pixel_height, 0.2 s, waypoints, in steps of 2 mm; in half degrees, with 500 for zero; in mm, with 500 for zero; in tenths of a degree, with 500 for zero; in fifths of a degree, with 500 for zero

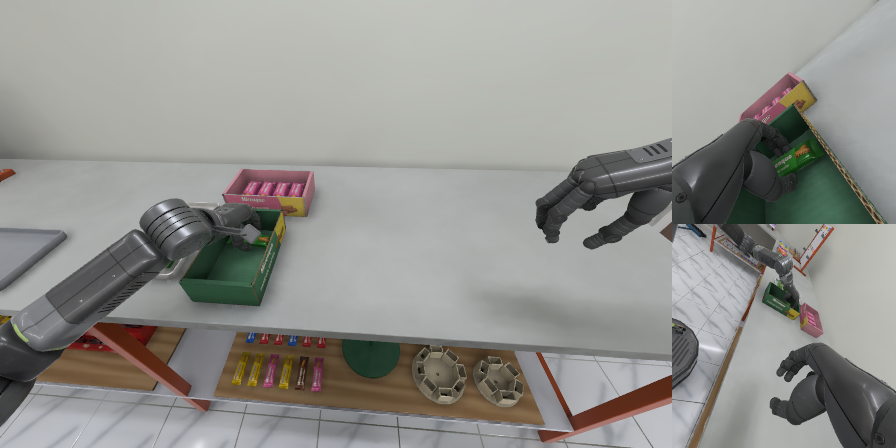R 318 245 249, -4 100 2, -93 -4 37, 31, tips 15 24 125, 24 70 125, 6 70 125, -10 40 66, -21 39 59. L -207 417 426, 3 97 24, -14 24 -96, 29, tips 15 -24 124, 24 -68 126, 7 -68 125, -10 -42 58, -22 -42 52. Base. Head 4 28. Camera 1221, -1 66 75, 100 2 0

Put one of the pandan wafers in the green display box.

R572234488500500500501t500500500i500500500m500500500r500500501l500500500 L250237402500500500486t501498500i500502500m500501500r500500500l500501500 B500500500
